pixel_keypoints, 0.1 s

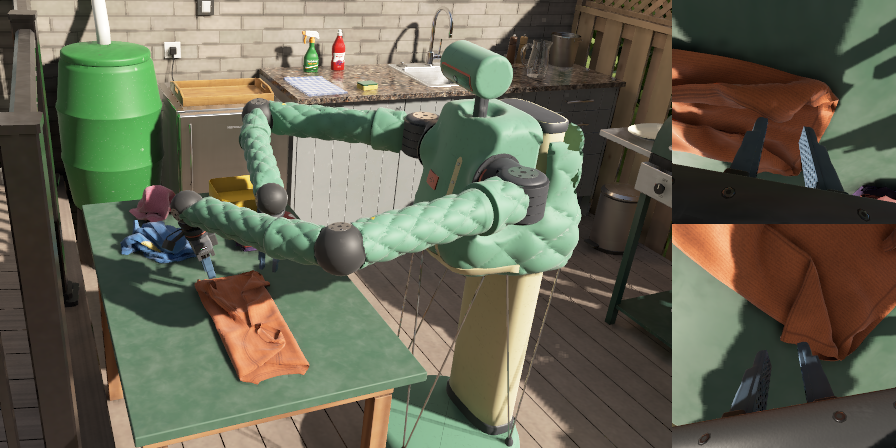R -191 119 1978, -8 90 43, -95 -19 24, 28. L -352 129 1932, 17 83 53, -41 -43 81, 34. Base. Camera 1856, 7 -90 -44

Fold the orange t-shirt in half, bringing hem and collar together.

R433516504440574506423570504 L362526507 B500500500
